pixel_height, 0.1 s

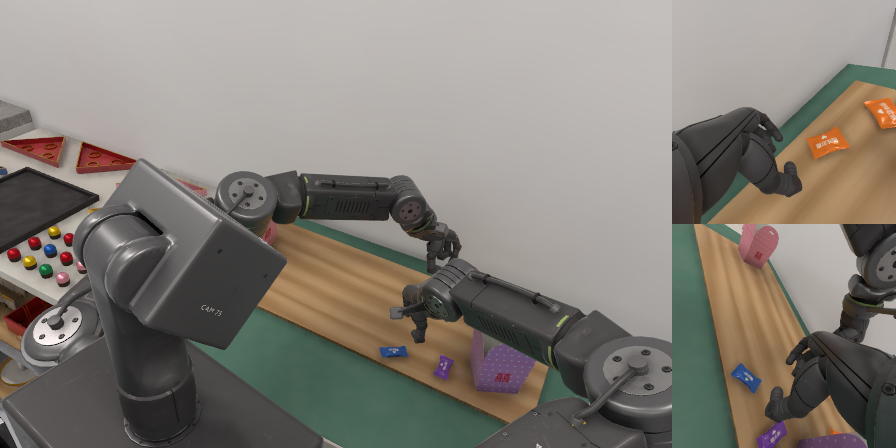R 162 653 658, 0 100 3, -14 -3 99, 22, tips 14 16 91, 14 63 91, 5 36 62, -8 34 56, -18 32 50. L 250 655 825, 16 96 -23, -72 -5 -69, 19, tips 14 -17 91, 14 -62 92, 5 -36 62, -8 -34 55, -18 -33 50. Base. Camera 734, 3 56 83, 100 -5 0

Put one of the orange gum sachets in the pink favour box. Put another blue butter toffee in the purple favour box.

R405331065499505500499t500500500i500500500m500500500r500500499l500500500 L460281059499494495501t500500500i501500500m500500500l500500500 B500500500
